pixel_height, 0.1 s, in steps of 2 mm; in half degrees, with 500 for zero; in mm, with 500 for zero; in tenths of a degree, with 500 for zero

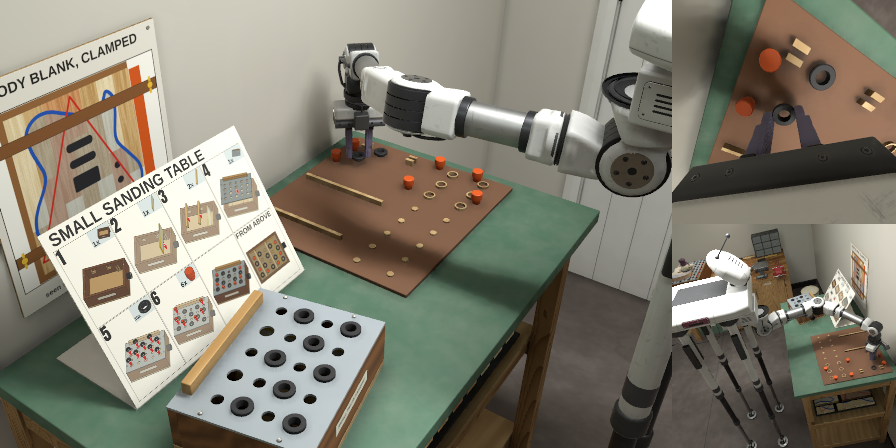R 48 866 1546, 0 100 1, 99 0 12, 30. Base. Camera 1758, 0 57 82, 100 0 0

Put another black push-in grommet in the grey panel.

R354153452500498500470 B500500500
